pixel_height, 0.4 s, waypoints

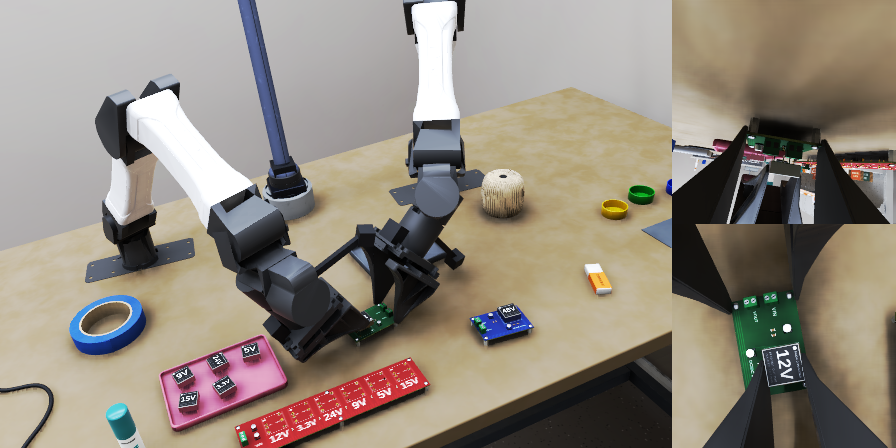R -35 580 654, 43 87 24, 51 -2 -86, 24. L 12 601 693, -63 67 -40, 52 -1 -85, 49. Camera 619, -6 54 84, 99 12 0

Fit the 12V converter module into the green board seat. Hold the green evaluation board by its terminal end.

R357317037500500500490 L389306018500500500490
